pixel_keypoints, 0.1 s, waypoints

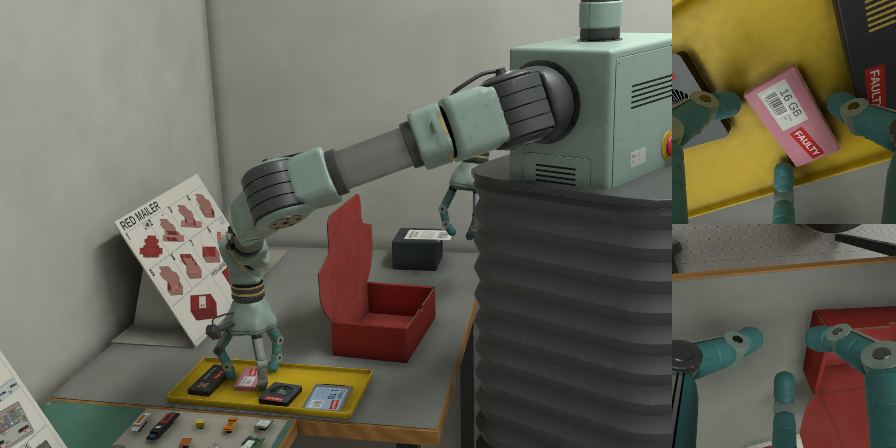R 280 16 1945, -11 99 10, -72 -1 -70, 38, tips 0 -27 146, 23 13 147, -23 14 146. L -149 277 1657, 5 96 28, -98 0 19, 73, tips 0 45 147, 38 -22 147, -39 -23 147. Base. Camera 1520, -5 -96 -28

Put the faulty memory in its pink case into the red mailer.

R634427500636509501618509499t500499500i500500500m500500500 L414632500397721500442724500t500496500i497502500m503502500 B500500500
